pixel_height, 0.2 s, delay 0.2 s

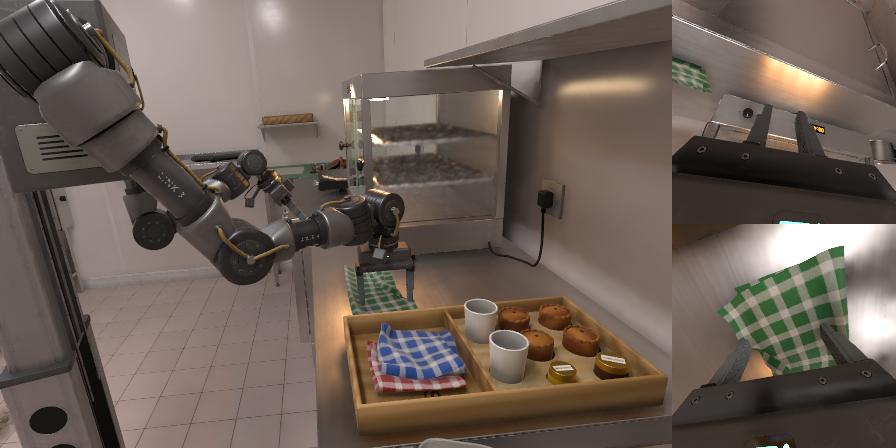R 83 439 827, 1 100 0, -100 1 -4, 96. L -129 334 1174, 57 81 14, -24 0 97, 33. Base. Camera 456, -2 30 95, 100 7 0

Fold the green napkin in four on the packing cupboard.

R381284040501499497465 L300214122 B500500500
